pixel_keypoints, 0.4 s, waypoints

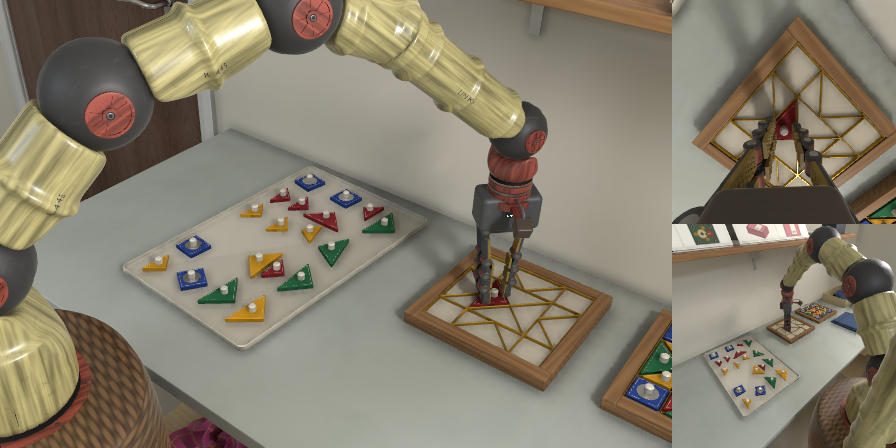R 256 98 1262, 0 83 56, 99 -7 10, 24. Base. Camera 832, 1 -83 -56

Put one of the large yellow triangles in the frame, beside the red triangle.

R649474484628570486654568485 B500500500
